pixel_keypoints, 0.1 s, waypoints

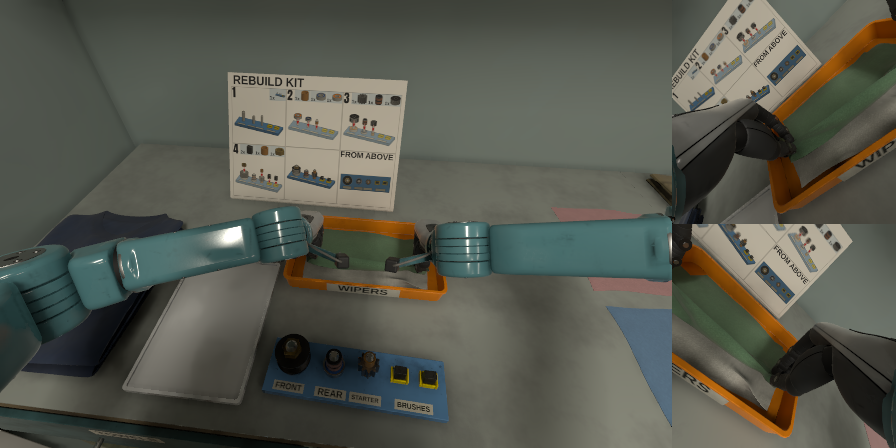R 163 73 627, 2 63 78, 12 -77 63, 0, tips 15 34 124, 20 46 124, 5 46 124. L -45 58 646, 1 63 78, -11 77 -62, 0, tips 17 -45 124, 22 -59 125, 4 -47 126. Base. Head 7 45. Camera 539, 0 -71 -70

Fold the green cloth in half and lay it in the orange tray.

R594507501582574492581562494t501509498i500496498m500498499 L472493500475560491476549493t499490496i500504499m500504498 B500499500 E505499
